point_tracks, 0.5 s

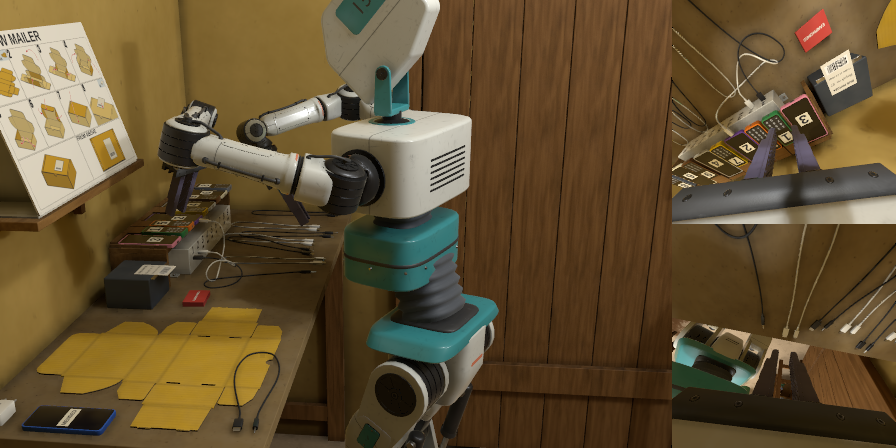R -84 -15 1930, 49 83 25, 5 -31 95, 21. L -394 -39 1843, -33 81 48, -52 27 -81, 28. Base. Camera 703, -2 -95 -31
0: (278.7, 177.9, 1.900)
1: (301.8, 219.7, 1.910)
2: (303.3, 214.9, 1.949)
10: (186.4, 165.8, 1.785)
11: (168.4, 209.6, 1.824)
12: (181.9, 204.7, 1.862)
base: (0.000, 0.000, 0.000)

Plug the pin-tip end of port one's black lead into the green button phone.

0: (276.3, 204.0, 1.857)
1: (300.4, 246.3, 1.869)
2: (301.1, 241.0, 1.908)
10: (181.9, 164.7, 1.781)
11: (164.5, 208.7, 1.821)
12: (178.5, 203.9, 1.859)
